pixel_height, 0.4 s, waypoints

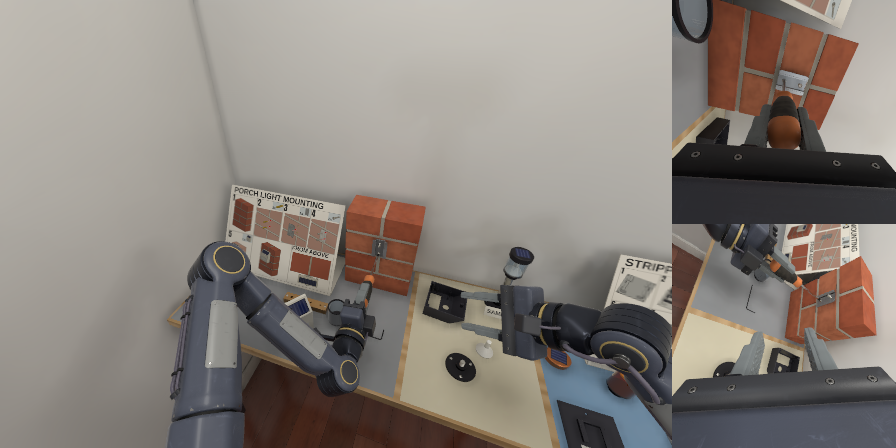R 259 464 347, -52 58 62, 5 -71 70, 48. L 76 585 493, 32 0 95, -16 -99 5, 29. Base. Camera 749, 0 59 81, 100 0 0

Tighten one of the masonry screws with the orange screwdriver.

R469310285 L365291165534501598471 B500500500
